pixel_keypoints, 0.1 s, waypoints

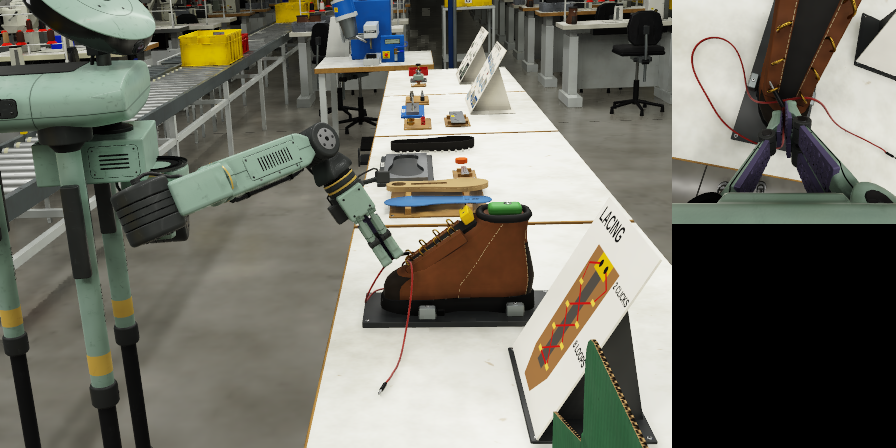R 99 55 1611, 56 81 17, 14 11 -98, 2. Base. Camera 647, -5 -96 -29

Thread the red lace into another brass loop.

R530454504554540499557540502 B500500500
